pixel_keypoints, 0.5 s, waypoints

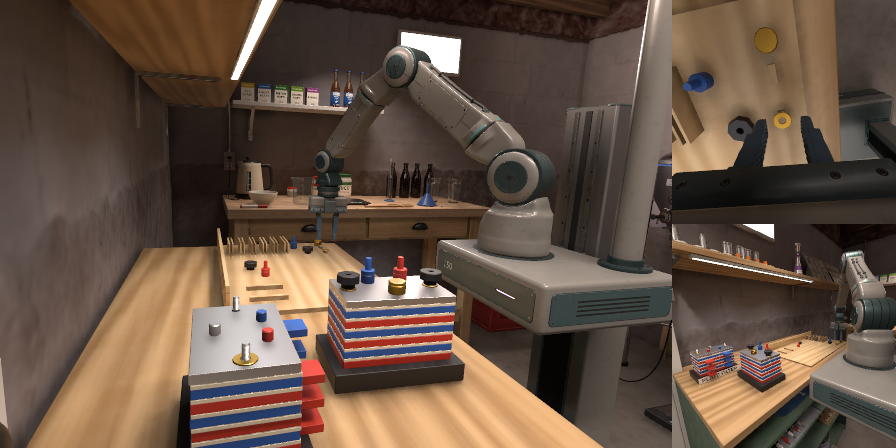R -29 35 1303, -4 98 18, 98 1 20, 36. Base. Camera 1180, 4 -98 -17

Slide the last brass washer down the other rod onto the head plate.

R490475497 B500500500
